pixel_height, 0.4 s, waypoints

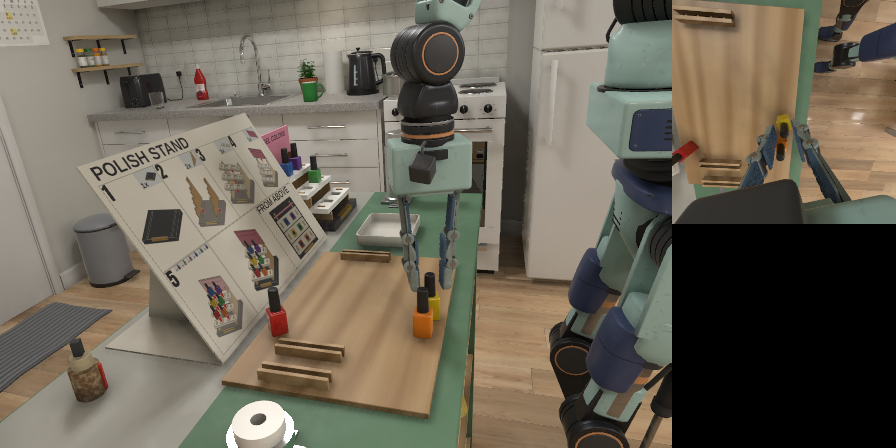R 103 299 574, 0 100 0, 100 0 2, 29. Base. Camera 376, -3 35 93, 100 8 0

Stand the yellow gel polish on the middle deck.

R428276071500500500500 B500500500
